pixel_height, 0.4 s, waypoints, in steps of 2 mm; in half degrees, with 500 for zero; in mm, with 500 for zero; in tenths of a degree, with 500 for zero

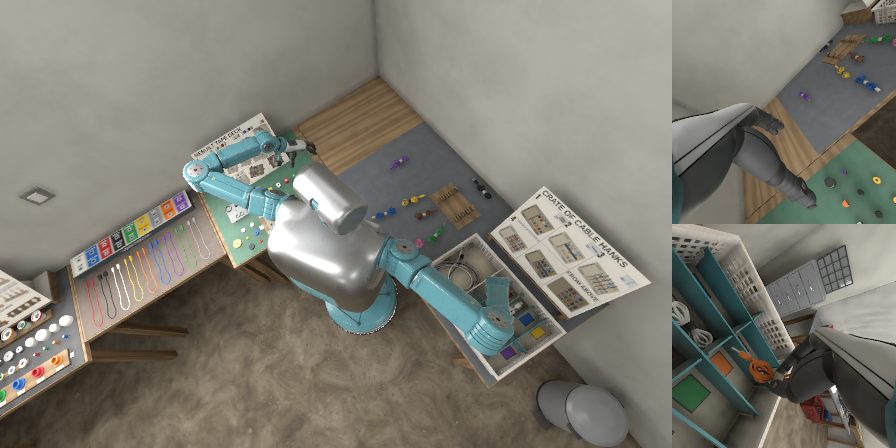R 353 1313 84, -33 93 -19, 53 1 -85, 3, tips 15 33 124, 16 56 125, 7 45 63. L -350 1142 802, 0 100 0, -87 0 -49, 96, tips 15 12 123, 21 -106 124, 4 -106 125. Base. Camera 1450, -16 91 38, 98 17 0

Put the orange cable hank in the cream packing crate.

R484329035499500500497t501510497i502490497m500499501 L302158154 B500500500
